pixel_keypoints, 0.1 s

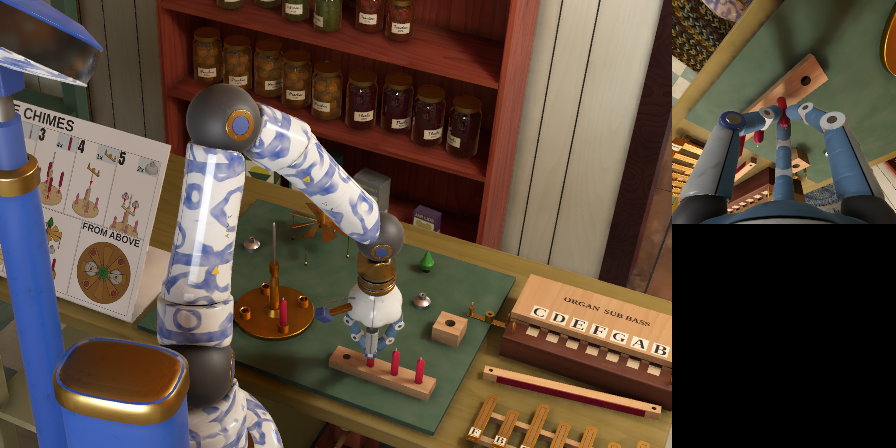R 59 203 1730, -2 73 68, 10 -67 73, 7, tips 0 -11 145, 10 6 145, -11 6 145. Base. Camera 1246, 4 -81 -59

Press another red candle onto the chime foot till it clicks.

R538606500534688501535673499t500517491i479487485m522488485 B500500500
